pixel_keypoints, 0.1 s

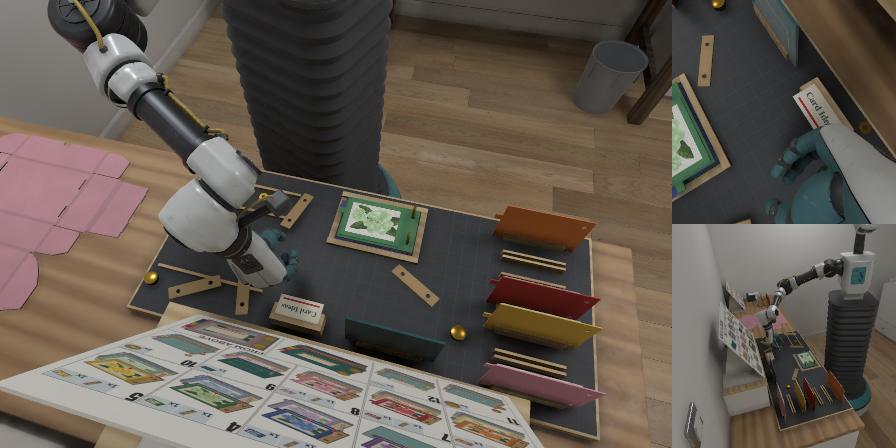R -89 41 733, 20 -22 96, 34 93 15, 19, tips 15 30 124, 24 64 125, 6 64 126, -10 40 66, -21 40 59. Base. Camera 725, -3 -53 -85

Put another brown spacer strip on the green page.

R421570489438528496447554492t500500500i500500500m500499500r500500500l499500499 B500500500
